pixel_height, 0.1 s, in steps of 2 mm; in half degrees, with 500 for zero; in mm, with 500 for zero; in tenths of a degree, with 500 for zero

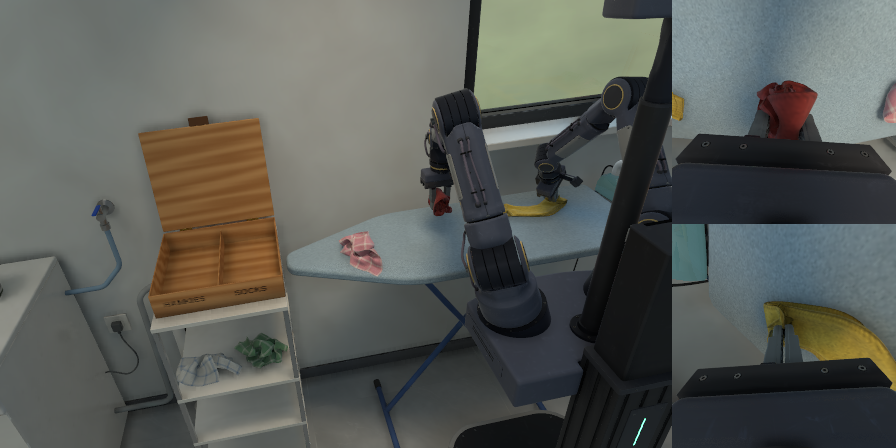R 678 830 1413, 37 85 38, -59 53 -61, 3. L 268 754 1282, 0 100 0, -98 0 -19, 31. Base. Camera 1745, -4 53 85, 100 7 0

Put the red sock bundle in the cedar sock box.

R552197457500500499502 L438203496500500500499 B500500500
